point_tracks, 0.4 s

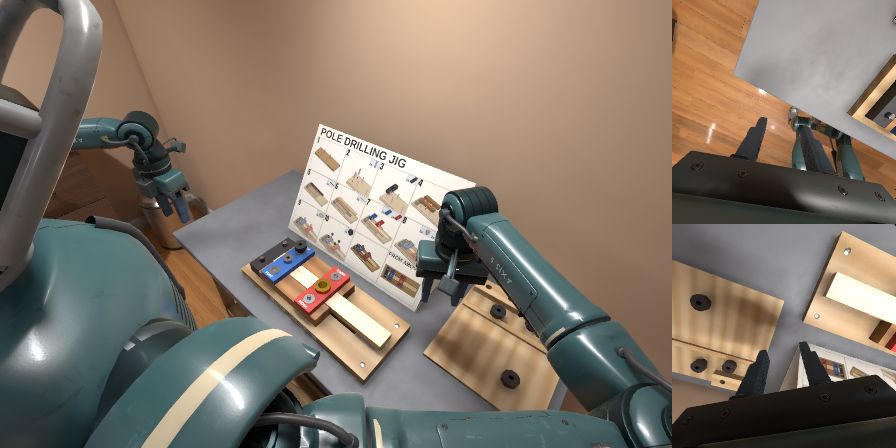R 194 135 600, 2 75 66, -98 -11 15, 43. L -379 -24 760, 2 75 66, 88 30 -37, 47. Base. Camera 618, -2 -75 -66
0: (453.7, 251.1, 0.520)
1: (456.5, 297.9, 0.595)
2: (421.9, 293.2, 0.604)
10: (155.4, 169.1, 0.681)
11: (184.9, 217.0, 0.748)
12: (165.2, 208.9, 0.772)
base: (0.000, 0.000, 0.000)

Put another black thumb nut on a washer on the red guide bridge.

0: (502.1, 256.9, 0.543)
1: (499.2, 300.6, 0.618)
2: (465.4, 297.2, 0.626)
10: (155.5, 169.1, 0.682)
11: (184.9, 217.0, 0.748)
12: (165.3, 208.9, 0.773)
